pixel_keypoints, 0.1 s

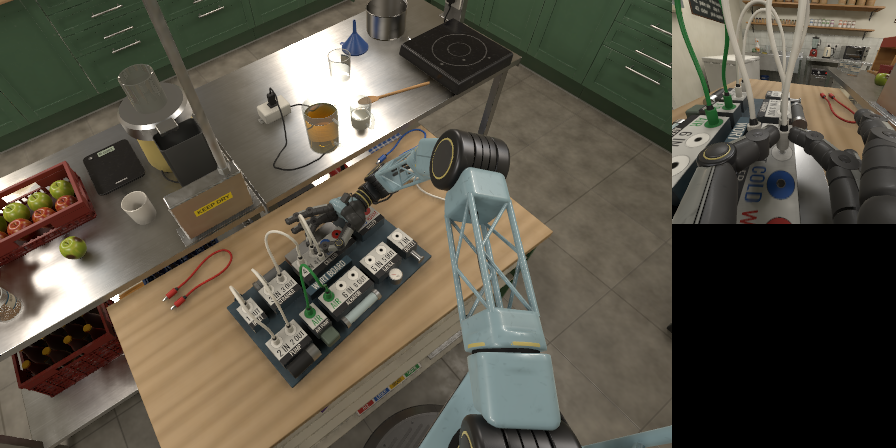R -59 57 1169, -71 67 -20, -68 -59 43, 9, tips 0 -17 175, 30 97 176, 0 15 177, -30 94 176. Base. Camera 1087, -7 -55 -83

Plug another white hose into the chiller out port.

R508486499481533507477527503t500529485i500500500m500454470r500500500 B500500500
